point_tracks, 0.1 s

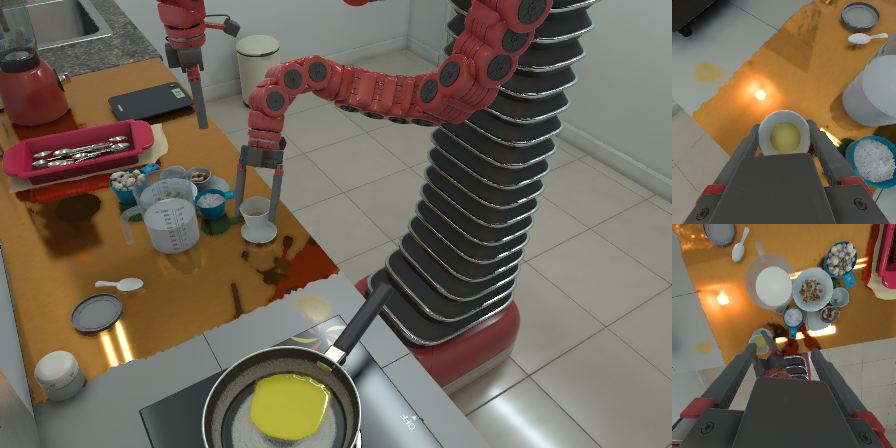R -262 -220 1050, 1 76 65, -26 -63 73, 80. L -171 -23 1141, -14 98 13, -97 -16 20, 65. Camera 799, 0 -75 -66
0: (188.6, 50.3, 0.972)
1: (202.1, 122.6, 1.013)
2: (197.9, 98.1, 1.087)
10: (260.9, 155.2, 1.125)
11: (235.5, 208.8, 1.150)
12: (273.0, 215.2, 1.133)

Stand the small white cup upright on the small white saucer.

0: (188.7, 50.3, 0.972)
1: (202.1, 122.6, 1.014)
2: (197.9, 98.1, 1.087)
10: (260.7, 156.1, 1.126)
11: (235.6, 209.6, 1.151)
12: (272.1, 215.9, 1.134)
